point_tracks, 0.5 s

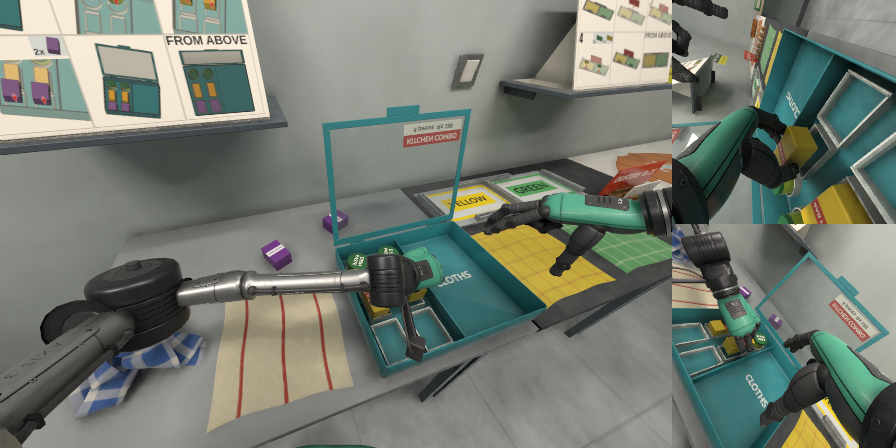R 328 42 394, -20 62 76, -74 -60 31, 96, tips 15 -12 123, 23 106 124, 6 106 125, -10 40 66, -21 39 60. L 169 127 510, -3 30 95, -97 23 -10, 35, tips 15 -20 124, 24 -69 125, 6 -69 125, -10 -43 56, -22 -42 51. Base. Head 0 33. Camera 491, 0 -76 -66
0: (594.9, 198.4, 0.303)
1: (556.0, 268.6, 0.376)
2: (490.3, 226.7, 0.411)
3: (0.015, -0.012, 0.123)
4: (0.023, 0.106, 0.124)
5: (0.006, 0.106, 0.125)
6: (-0.010, 0.040, 0.066)
7: (-0.021, 0.039, 0.060)
10: (432.8, 274.4, 0.395)
11: (398.0, 281.7, 0.507)
12: (420.5, 275.6, 0.513)
13: (0.015, -0.020, 0.124)
14: (0.024, -0.069, 0.125)
15: (0.006, -0.069, 0.125)
16: (-0.010, -0.043, 0.056)
17: (-0.022, -0.042, 0.051)
base: (0.000, 0.000, 0.000)
head: (0.002, 0.575)

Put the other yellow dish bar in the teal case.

0: (594.9, 198.4, 0.303)
1: (556.0, 268.7, 0.376)
2: (490.3, 226.7, 0.411)
10: (431.2, 278.8, 0.403)
11: (400.3, 284.2, 0.515)
12: (416.4, 279.8, 0.519)
13: (0.016, -0.044, 0.118)
14: (0.023, -0.060, 0.123)
15: (0.006, -0.057, 0.121)
16: (-0.010, -0.042, 0.056)
